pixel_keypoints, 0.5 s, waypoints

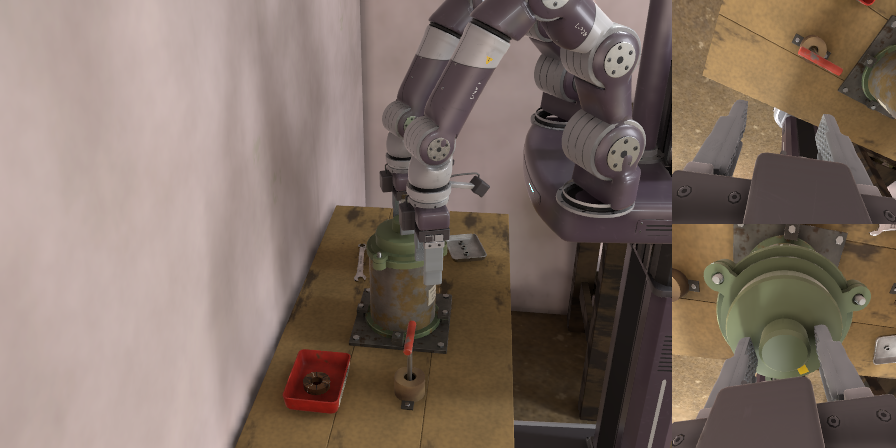R 141 -6 1505, 5 87 48, -14 -47 87, 56. L 154 69 1209, 5 87 48, -9 -48 87, 66. Base. Camera 1728, -5 -87 -48

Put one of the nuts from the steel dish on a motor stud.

R569393495572486494564459498 L591465499584540499594580500 B500499500
